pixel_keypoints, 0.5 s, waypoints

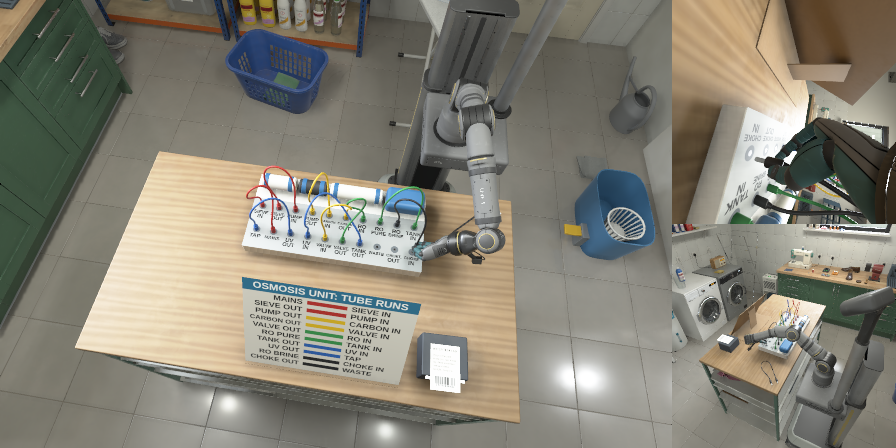R 235 65 1204, -38 -20 90, -85 46 -26, 2, tips 13 28 104, 14 48 105, 6 37 53. Base. Camera 1191, 2 -45 -89

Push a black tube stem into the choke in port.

R604550502581532500577535502t502521491i504481491m500500500 B500500500
